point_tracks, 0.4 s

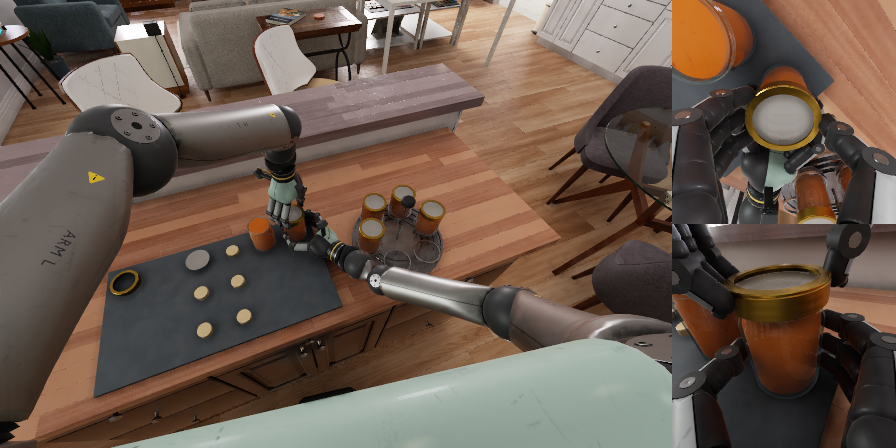R -121 10 846, -78 -42 47, 62 -63 47, 62, tips 0 -40 145, 23 40 146, 0 40 146, -23 40 146. L -127 -33 797, 0 59 81, 52 -69 51, 65, tips 0 41 145, 23 -35 146, 0 -42 147, -23 -35 146. Base. Camera 739, 0 -59 -80
0: (325.2, 244.2, 0.789)
1: (285.7, 235.0, 0.826)
2: (304.5, 217.9, 0.865)
3: (0.000, -0.040, 0.145)
4: (0.023, 0.040, 0.146)
5: (0.000, 0.040, 0.146)
6: (-0.023, 0.040, 0.146)
10: (284.7, 181.7, 0.700)
11: (299.3, 201.8, 0.819)
12: (281.5, 221.7, 0.776)
13: (0.000, 0.041, 0.145)
14: (0.023, -0.035, 0.146)
15: (0.000, -0.042, 0.147)
16: (-0.023, -0.035, 0.146)
base: (0.000, 0.000, 0.000)

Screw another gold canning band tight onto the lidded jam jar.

0: (325.1, 244.0, 0.789)
1: (287.4, 233.4, 0.830)
2: (302.7, 219.3, 0.861)
3: (0.000, -0.010, 0.137)
4: (0.023, 0.022, 0.144)
5: (0.000, 0.022, 0.144)
6: (-0.023, 0.022, 0.144)
10: (284.7, 182.1, 0.703)
11: (303.1, 210.7, 0.802)
12: (278.4, 213.2, 0.796)
13: (0.000, 0.012, 0.138)
14: (0.023, -0.021, 0.143)
15: (0.000, -0.020, 0.144)
16: (-0.023, -0.020, 0.143)
